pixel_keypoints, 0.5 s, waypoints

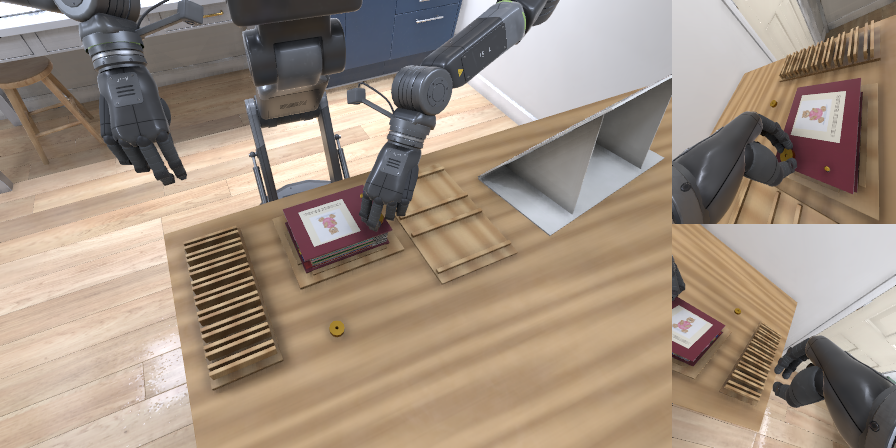R -240 -83 521, 0 62 79, 32 74 -59, 10, tips 15 34 124, 24 59 125, 7 59 125, -10 40 66, -22 39 60. L 73 -17 644, 0 62 78, 43 -71 56, 14, tips 18 -32 124, 23 -60 124, 7 -62 125, -10 -40 60, -21 -40 54. Base. Camera 556, 0 -62 -79

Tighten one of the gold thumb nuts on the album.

R302306501337407498338424503t501500500m500501500r500500500l500499499 L547411497544482488535487508t497488496i499504499m500506497r500499497l500499497 B500500500
